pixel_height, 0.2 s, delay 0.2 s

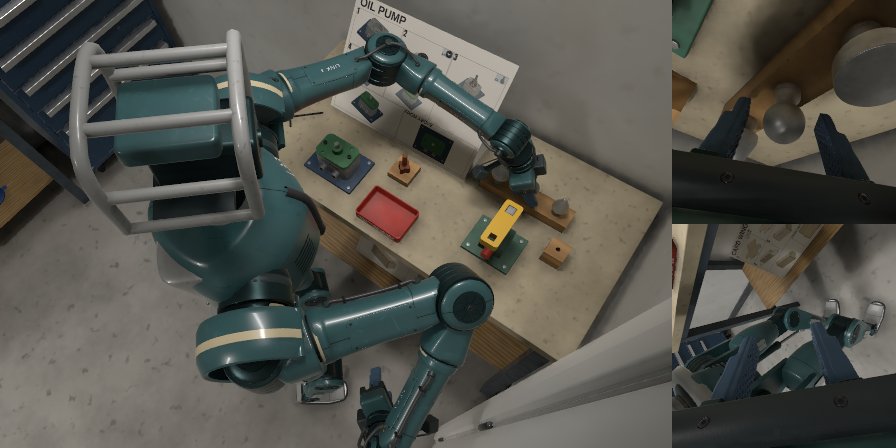R -7 1055 130, 0 75 66, 33 62 -71, 50. L 354 1036 555, 42 91 -6, 14 0 99, 62. Base. Camera 1100, -9 90 42, 100 9 0

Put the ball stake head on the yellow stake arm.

L531187064499500500447 B500500500
